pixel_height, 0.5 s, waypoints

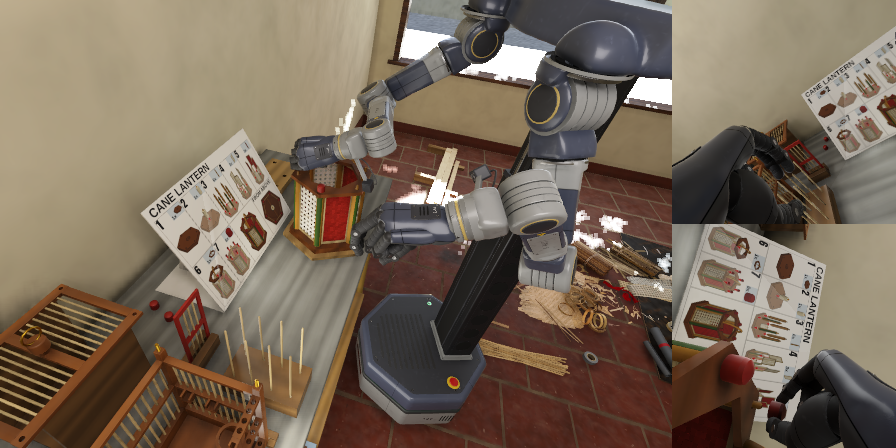R -53 483 795, -42 58 70, -86 -2 -51, 6, tips 16 31 125, 16 61 126, 6 44 67, -10 41 60, -21 41 54. L 97 400 403, -37 93 6, 92 38 -14, 30, tips 15 -24 125, 24 -69 125, 7 -69 125, -10 -40 66, -21 -39 60. Base. Camera 735, 6 65 76, 100 -9 0

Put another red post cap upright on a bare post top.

R298163251491501484494t500505499i501495499m500501501r500500500l500500499 L373251336500500500501t500501499i500500500m500500500r500500500l500500500 B500500500
